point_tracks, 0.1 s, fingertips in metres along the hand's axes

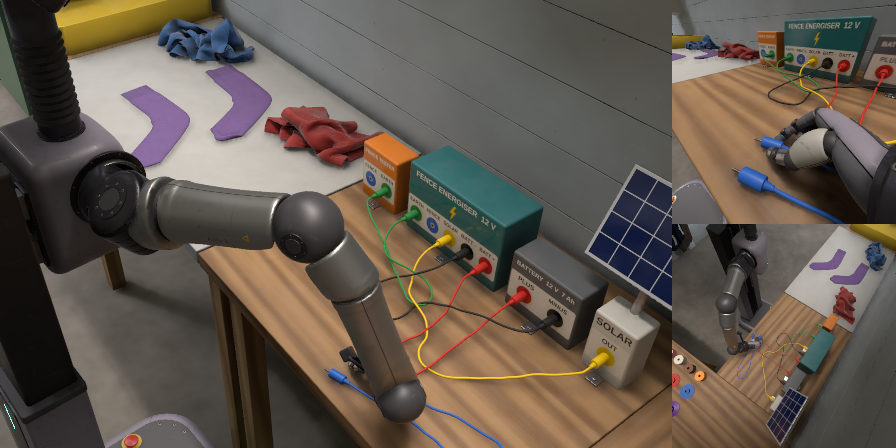R 37 227 1250, -60 24 76, 59 -51 63, 2, tips 14 29 104, 14 51 105, 6 36 58, -8 34 52. Base. Camera 974, 0 -78 -63
0: (405.7, 351.9, 1.158)
1: (353.4, 363.9, 1.243)
2: (361.1, 355.6, 1.257)
3 thumb: (0.014, 0.029, 0.104)
4 index: (0.014, 0.051, 0.105)
5 middle: (0.006, 0.036, 0.058)
6 ring: (-0.008, 0.034, 0.052)
base: (0.000, 0.000, 0.000)

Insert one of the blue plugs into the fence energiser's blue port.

0: (405.1, 339.0, 1.144)
1: (355.6, 347.8, 1.236)
2: (363.6, 341.1, 1.247)
3 thumb: (0.015, 0.050, 0.096)
4 index: (0.017, 0.030, 0.096)
5 middle: (0.006, 0.036, 0.056)
6 ring: (-0.008, 0.034, 0.050)
